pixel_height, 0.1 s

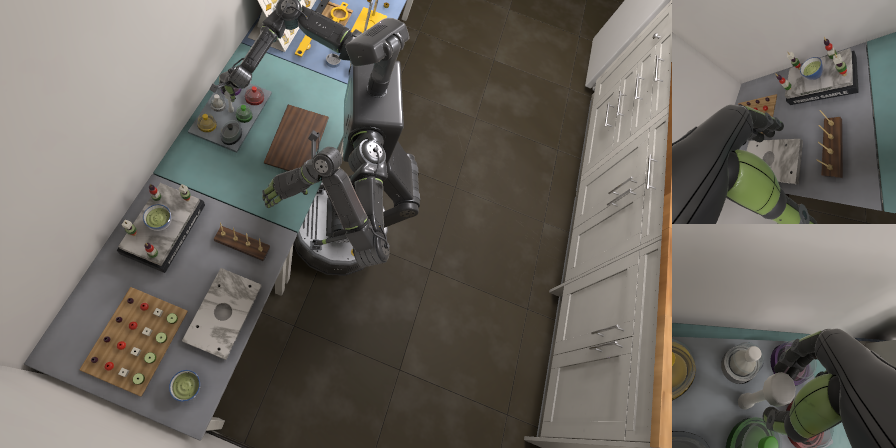R -251 1471 1217, 1 100 0, -53 1 85, 38, tips 15 20 124, 24 73 125, 6 73 125, -10 41 59, -22 40 54. L -2 1207 638, 0 100 1, 98 0 18, 96, tips 15 12 123, 21 -106 124, 4 -106 125, -13 -107 122, -28 -104 102. Base. Camera 1593, 11 91 41, 99 -12 0

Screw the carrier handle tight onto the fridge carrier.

R228093122499445500499t500500500i500500500m500500500r500499504l501500504 L285193386 B500500500
